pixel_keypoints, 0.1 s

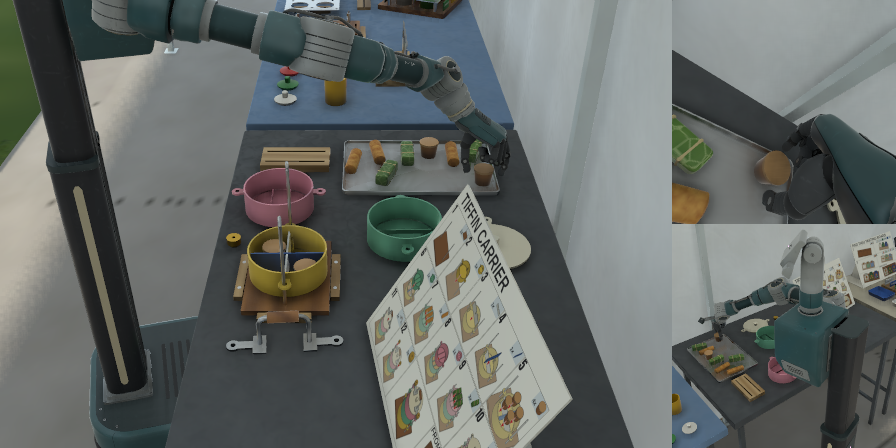R 312 -117 1591, 1 86 51, 98 10 -19, 36, tips 16 12 124, 15 82 125, 6 44 74, -10 41 66, -21 39 59. Base. Camera 867, -1 -82 -58

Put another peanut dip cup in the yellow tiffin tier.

R651336500634414500658417501t500505500i500496500m500500500r500500500l500500499 B500500500
